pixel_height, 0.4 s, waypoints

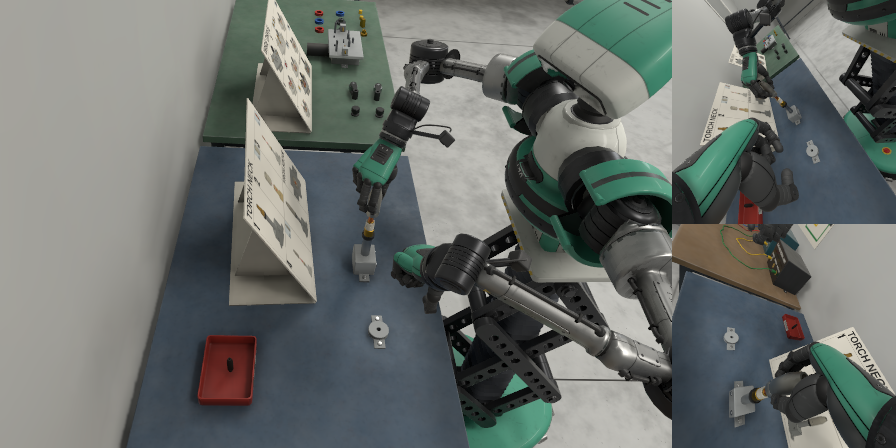R 147 773 872, -4 100 0, -56 -2 -83, 20, tips 16 29 124, 24 64 125, 7 64 125, -10 43 56, -22 42 51. L 204 714 581, -1 100 -1, 19 0 -98, 15, tips 17 -26 107, 17 -68 108, 7 -43 74, -10 -40 66, -21 -39 60. Base. Camera 973, 6 69 72, 100 -8 0

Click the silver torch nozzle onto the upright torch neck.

R371210178500500500485t504533486i496481493m499484493r500499500l500500500 L419294259500500500499t500500500i500501500m500500499r500500500l500500500
